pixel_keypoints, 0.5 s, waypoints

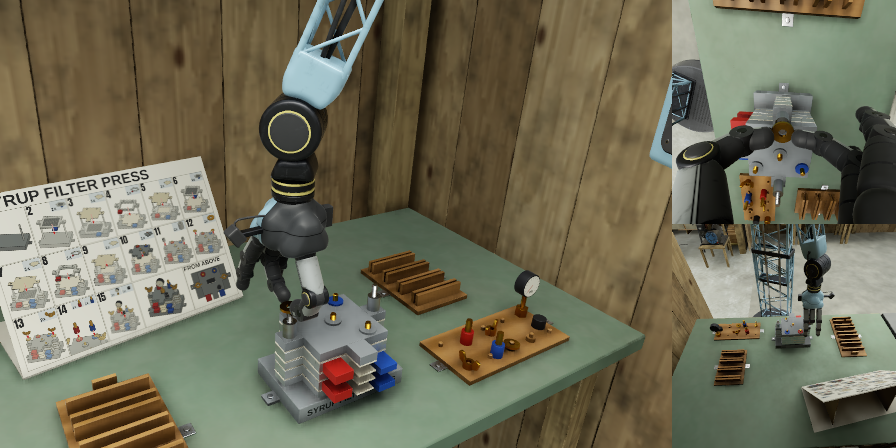R -69 122 866, -6 91 41, -55 -37 75, 20, tips 0 -24 158, 30 100 174, 0 19 160, -30 101 173. Base. Camera 1481, 6 -91 -40

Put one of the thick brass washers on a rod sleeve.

R455520505458633511449620498t500502499i500500500m500496498 B500500500
